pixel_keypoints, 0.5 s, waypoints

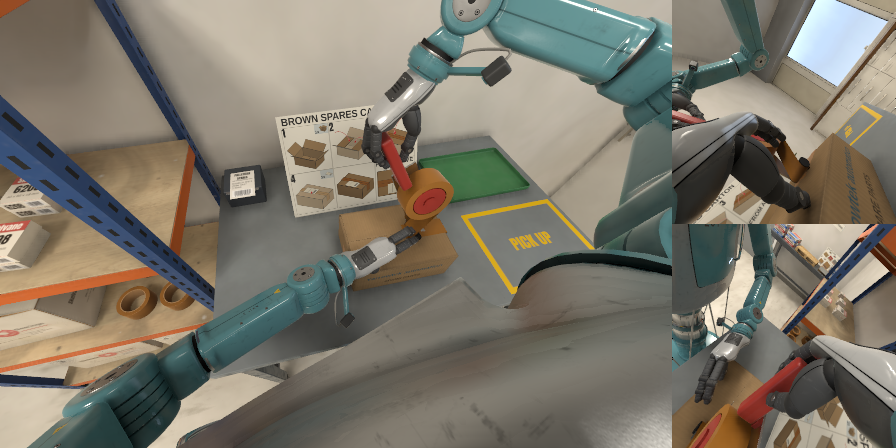R 103 -120 451, 18 60 78, -96 27 2, 18, tips 16 28 124, 22 60 124, 4 62 125. L 135 61 561, 58 -2 82, -63 63 46, 81, tips 13 -2 124, 21 -97 125, 4 -98 125. Base. Head -29 55. Camera 645, 0 -58 -82

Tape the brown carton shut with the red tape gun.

R507310489523407493510411491t507536484i499486495m501492497 L533549513540559514576518507t505510499i500500500m499500500 B500500500 E505503
